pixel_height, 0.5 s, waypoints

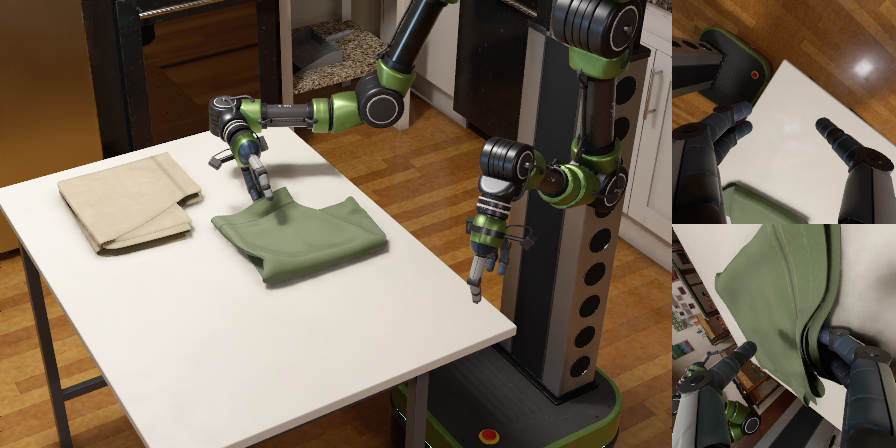R -151 1235 1929, 39 66 -64, -16 74 66, 60, tips 0 -39 146, 12 38 147, -12 38 147. L 272 1194 1586, 5 100 8, -49 9 -87, 70, tips 0 44 146, 12 -43 146, -12 -43 147. Base. Camera 1287, 0 56 83, 100 0 0

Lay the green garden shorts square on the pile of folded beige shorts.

R261188067500500500499t500500500i500501500m500500500 L486279093500500500499t500499500i500500500m500500500 B500500500
